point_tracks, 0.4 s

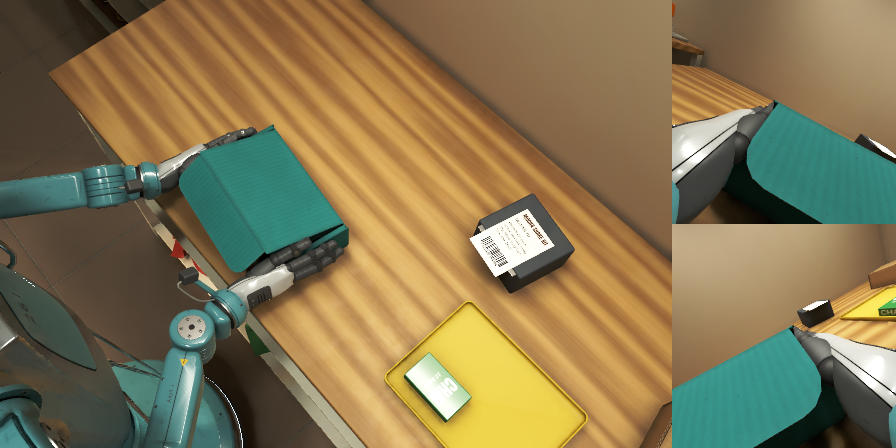R -100 26 1124, 6 -69 72, 100 0 -8, 28, tips 51 105 75, 27 144 97, 4 153 102. L -172 -69 1170, 88 45 17, -37 86 -34, 28, tips 50 -105 75, 27 -143 97, 4 -153 102. Base. Camera 1858, -2 -43 -90
0: (266.2, 293.3, 1.038)
1: (261.4, 238.3, 1.126)
2: (289.9, 238.4, 1.122)
3: (0.051, 0.105, 0.075)
4: (0.027, 0.144, 0.097)
5: (0.004, 0.153, 0.102)
10: (174.0, 151.8, 1.150)
11: (231.2, 195.1, 1.162)
12: (242.7, 172.1, 1.179)
13: (0.050, -0.105, 0.075)
14: (0.027, -0.143, 0.097)
15: (0.004, -0.153, 0.102)
base: (0.000, 0.000, 0.000)

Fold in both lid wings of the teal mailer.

0: (271.3, 301.6, 1.019)
1: (264.4, 246.2, 1.108)
2: (295.7, 245.8, 1.104)
3: (0.058, 0.101, 0.078)
4: (0.026, 0.143, 0.097)
10: (167.9, 137.1, 1.145)
11: (224.6, 182.4, 1.158)
12: (237.4, 157.3, 1.176)
13: (0.058, -0.101, 0.078)
